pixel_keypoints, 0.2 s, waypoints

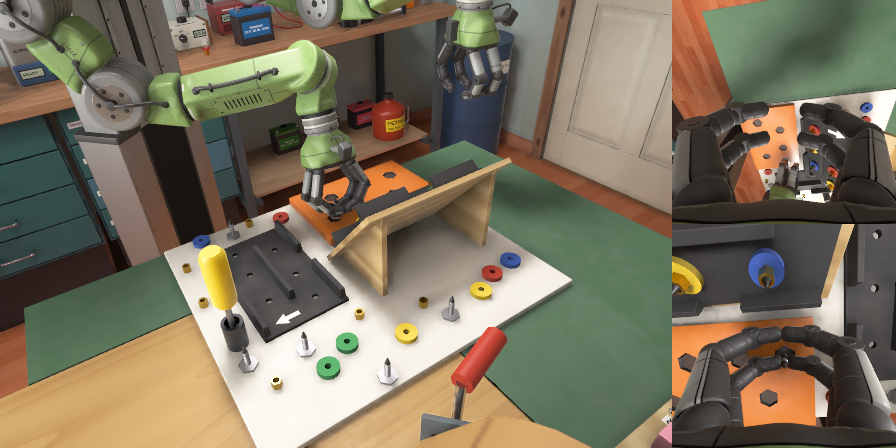R 9 -21 841, 22 92 33, -88 33 -35, 0, tips 18 -9 130, 18 4 130, -18 10 131, -18 -9 131. L 242 -241 856, 8 81 58, 38 52 -77, 30, tips 18 23 131, 18 -23 131, -18 -23 131, -18 23 131. Base. Camera 529, -7 -81 -59

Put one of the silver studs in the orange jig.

R489388504t500501500i500498499m500496498r500504498 L634204499635311503621301497t500500500i500500500m500500500r500500500 B501500500
